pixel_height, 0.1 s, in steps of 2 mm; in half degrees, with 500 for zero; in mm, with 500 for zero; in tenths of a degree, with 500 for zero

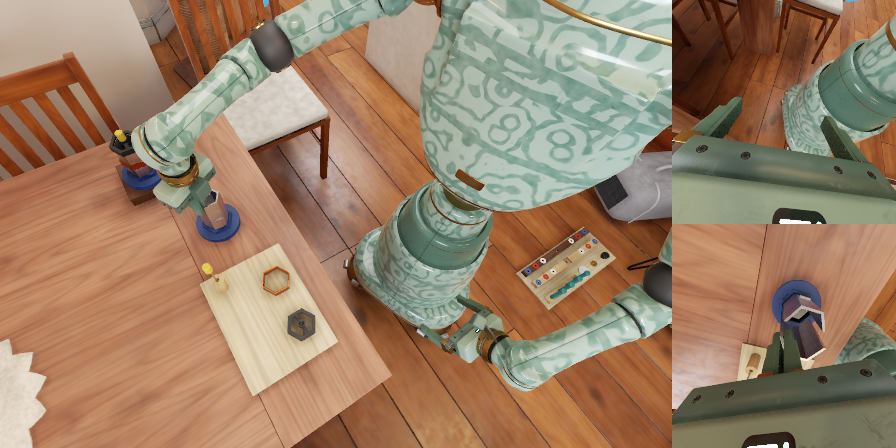R -255 677 400, 0 100 0, 47 0 88, 3. L 300 843 220, -45 64 62, 81 0 59, 110. Base. Camera 1544, 5 88 48, 100 -5 0

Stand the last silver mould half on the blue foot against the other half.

R199206433500500500497 L443314350 B500500500
